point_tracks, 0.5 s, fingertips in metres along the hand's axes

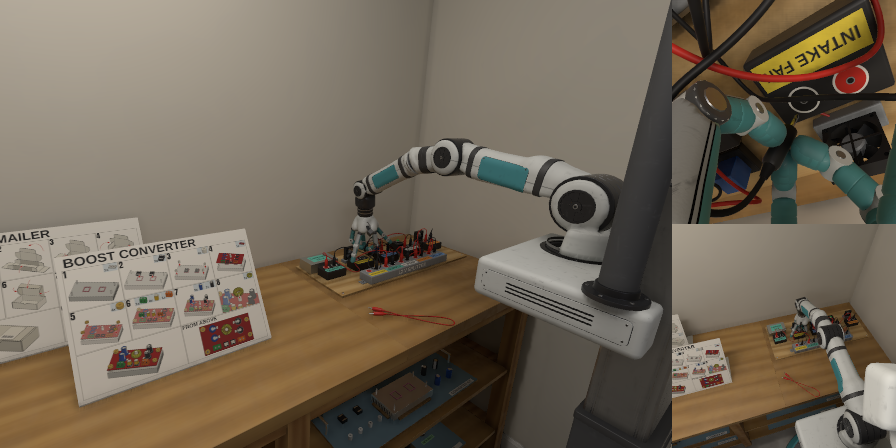R 116 101 1449, 4 92 39, -67 -27 69, 10, tips 0 -12 132, 102 -33 138, 8 9 131, -8 11 132, -107 -35 135. Base. Camera 570, 4 -96 -28
0: (364.3, 220.7, 1.402)
1: (367.2, 249.8, 1.439)
2: (361.7, 247.5, 1.459)
3 thumb: (0.000, -0.012, 0.132)
4 index: (0.102, -0.033, 0.138)
5 middle: (0.008, 0.009, 0.131)
6 ring: (-0.008, 0.011, 0.132)
7 little: (-0.107, -0.035, 0.135)
base: (0.000, 0.000, 0.000)

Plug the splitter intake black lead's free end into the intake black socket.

0: (360.1, 224.5, 1.398)
1: (365.4, 253.0, 1.436)
2: (360.6, 251.2, 1.455)
3 thumb: (0.000, -0.010, 0.131)
4 index: (0.101, -0.033, 0.138)
5 middle: (0.007, 0.008, 0.131)
6 ring: (-0.008, 0.010, 0.131)
